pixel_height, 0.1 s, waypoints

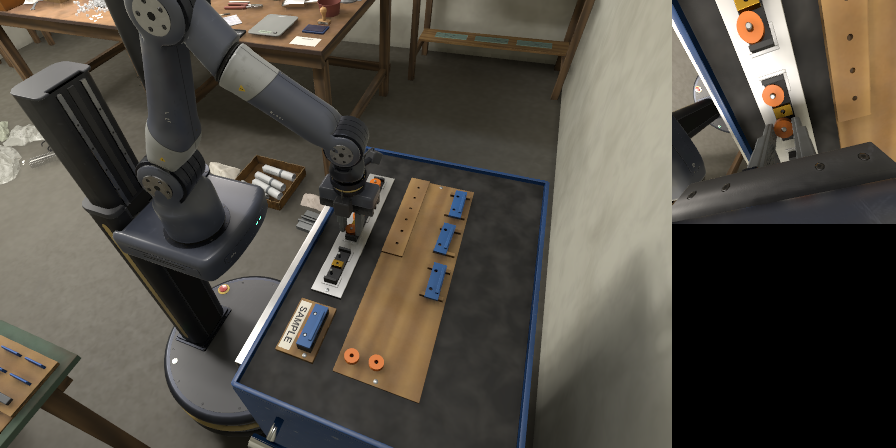R -11 650 574, 0 100 0, 93 0 -38, 25. Base. Camera 678, -5 74 67, 100 7 0

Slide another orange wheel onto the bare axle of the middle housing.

R351227025500500500490 B500500500
